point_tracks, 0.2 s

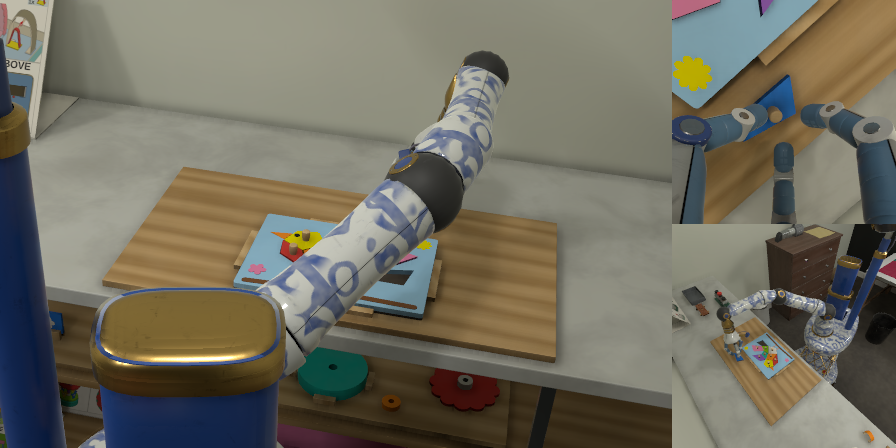R 132 -41 1541, -32 69 65, -15 -71 68, 32, tips 0 -24 146, 21 12 146, -21 12 146. Base. Camera 1643, 6 -84 -53
0: (445.7, 142.6, 1.463)
1: (419.5, 209.0, 1.523)
2: (412.8, 186.6, 1.558)
3: (0.000, -0.024, 0.146)
4: (0.021, 0.012, 0.146)
5: (-0.021, 0.012, 0.146)
base: (0.000, 0.000, 0.000)

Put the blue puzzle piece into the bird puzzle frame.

0: (445.5, 143.3, 1.466)
1: (419.1, 209.7, 1.524)
2: (412.4, 187.6, 1.560)
